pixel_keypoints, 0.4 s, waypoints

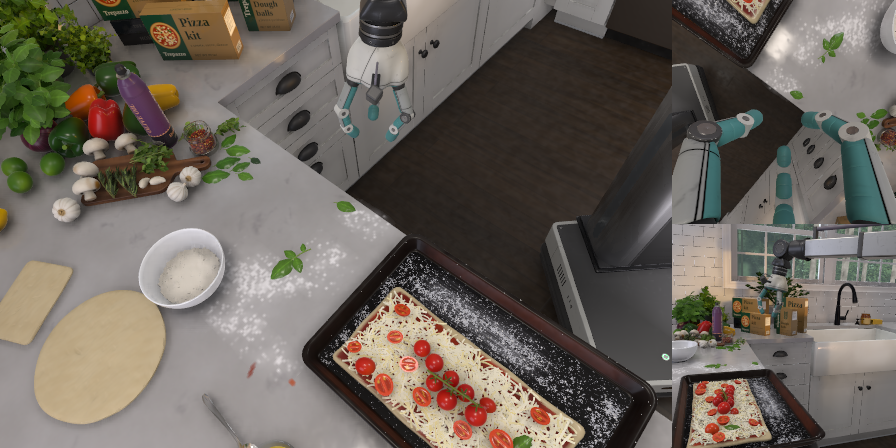R 59 -164 736, -1 64 76, -80 -46 38, 50, tips 0 -36 147, 27 16 147, -27 16 147. Camera 765, -14 -53 -84

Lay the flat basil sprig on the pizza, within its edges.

R512274479526376500486377456t500505500i499499500m502500500
